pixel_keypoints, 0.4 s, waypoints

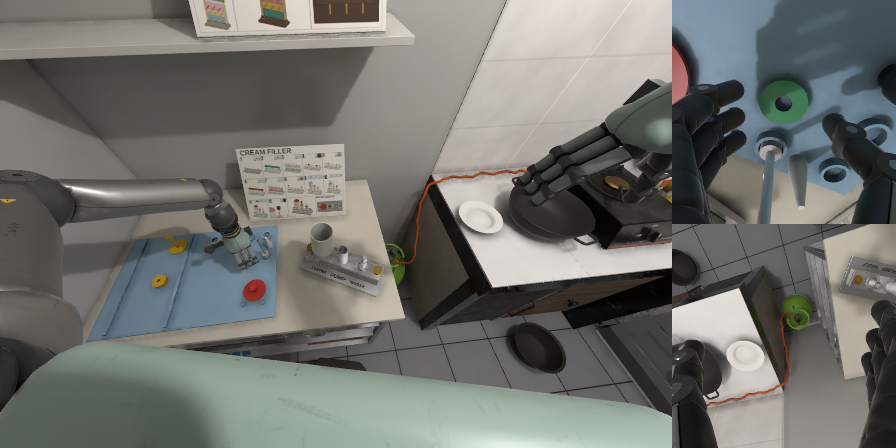R 377 -50 340, 0 60 80, -99 -8 6, 126, tips 0 -75 145, 23 74 147, 0 74 147, -23 74 147. L -329 112 824, 0 60 80, -52 -68 51, 62, tips 0 41 145, 23 -39 146, 0 -39 146, -23 -39 147. Base. Camera 1603, 0 -60 -80

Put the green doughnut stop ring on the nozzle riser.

R842331499796454499695444499t500500500i500500500m500500500r500500500 L403525536411540528417562536t500500500i500501500m500500500r500500500 B500500500
